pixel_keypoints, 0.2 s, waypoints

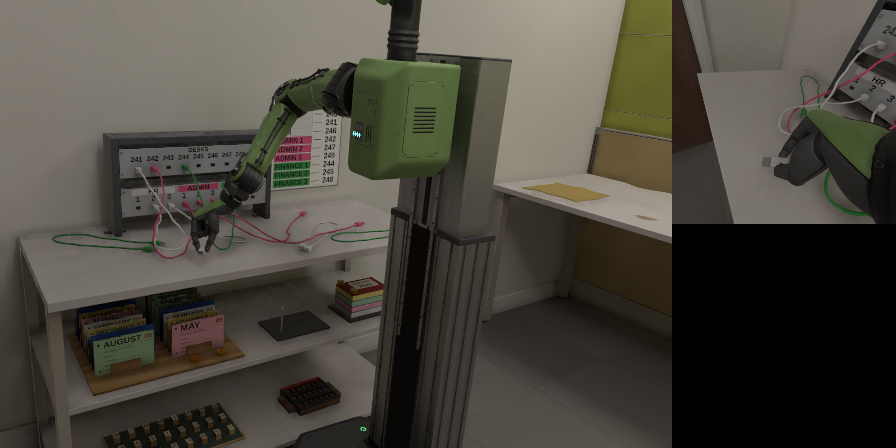R -362 62 1568, -9 100 -2, -96 -8 27, 2, tips 15 35 124, 16 59 126, 7 45 63, -10 42 56. Base. Camera 1352, 7 -95 -30

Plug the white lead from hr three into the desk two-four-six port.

R376465497375531505370530504t505536482i506464480m500500500r500500500 B500500500
